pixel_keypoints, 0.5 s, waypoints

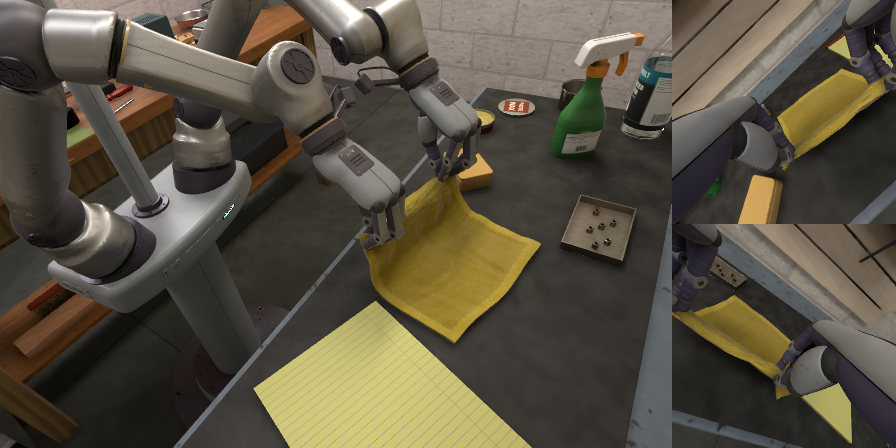R 63 11 611, 13 73 67, 74 38 -56, 0, tips 17 46 136, 23 62 138, 6 60 137, -12 55 133. L 182 -87 692, 14 74 65, -67 -41 61, 0, tips 17 -44 137, 23 -53 137, 5 -57 138, -12 -53 134. Camera 515, -12 -73 -68

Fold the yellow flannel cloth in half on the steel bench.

R590458414582555426595564424t504533483i498479491m500490495r499501500 L657356433648457434659463431t504464482i498520490m500512494r500499500
